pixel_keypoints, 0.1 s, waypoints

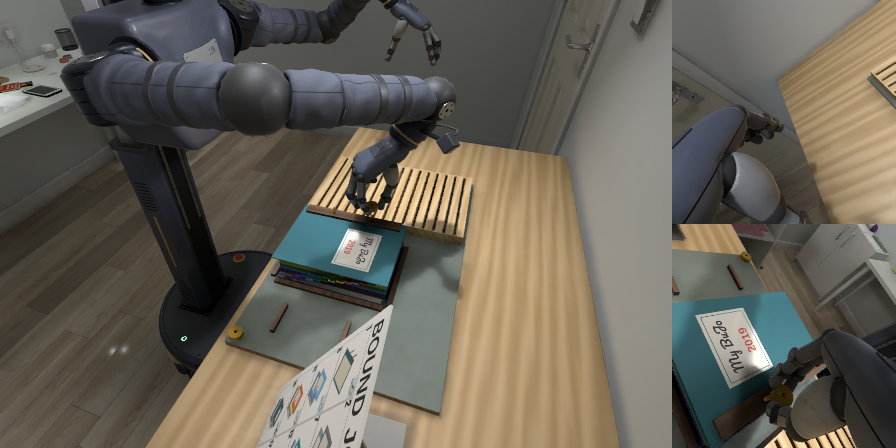R 72 -36 743, 2 75 66, -97 17 -17, 15, tips 15 31 124, 24 58 126, 5 63 125, -10 43 56, -22 42 51. L 196 -433 998, 2 76 65, -96 -18 23, 96, tips 15 12 123, 21 -106 124, 4 -106 125, -12 -107 122, -28 -104 102. Base. Camera 578, -2 -76 -65

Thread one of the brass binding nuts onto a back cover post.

R539391499540469498531472500t500513496i499496498m500490496r500500500l500500500 L579176500
